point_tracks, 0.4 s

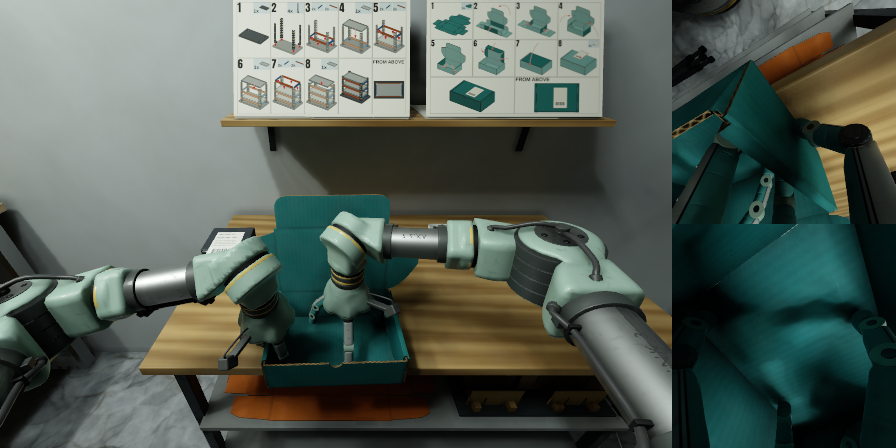R 21 228 597, 0 86 52, -85 27 -45, 142, tips 0 -80 147, 70 40 147, -69 40 146. L -115 234 560, 3 72 69, -100 4 0, 3, tips 0 18 144, 5 -2 141, -5 -2 141. Base. Head 0 31. Camera 519, 0 -86 -52
0: (346.1, 290.0, 0.535)
1: (375.7, 316.1, 0.633)
2: (310.5, 350.4, 0.561)
3: (0.000, -0.080, 0.147)
4: (0.070, 0.040, 0.147)
5: (-0.069, 0.040, 0.146)
10: (263.8, 311.2, 0.477)
11: (270.4, 342.5, 0.560)
12: (282.2, 342.0, 0.560)
13: (0.000, 0.018, 0.144)
14: (0.005, -0.002, 0.141)
15: (-0.005, -0.002, 0.141)
base: (0.000, 0.000, 0.000)
head: (-0.002, 0.540)

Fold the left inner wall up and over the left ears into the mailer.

0: (346.4, 288.3, 0.537)
1: (374.0, 315.4, 0.633)
2: (313.0, 347.3, 0.565)
3: (0.000, -0.076, 0.148)
4: (0.061, 0.035, 0.149)
5: (-0.066, 0.038, 0.147)
10: (263.2, 311.4, 0.476)
11: (267.5, 342.4, 0.559)
12: (284.2, 341.6, 0.559)
13: (0.000, -0.004, 0.132)
14: (-0.016, 0.009, 0.125)
15: (0.018, 0.010, 0.123)
head: (0.001, 0.543)
